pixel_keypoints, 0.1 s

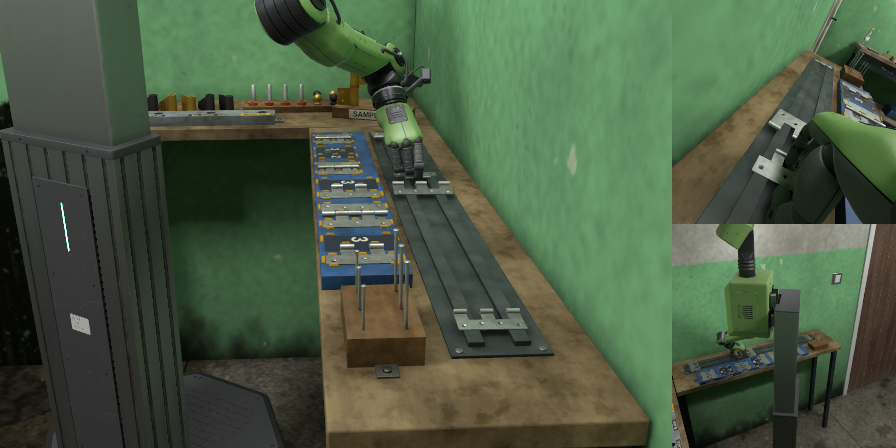R 146 -85 1291, 19 91 38, 8 37 -93, 15, tips 17 26 106, 17 69 108, 6 43 74, -10 40 66. Base. Camera 406, 0 -93 -37

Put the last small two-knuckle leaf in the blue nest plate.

R568336500576426498579434502t500502500i500498500m500500500r500500500 B500500500
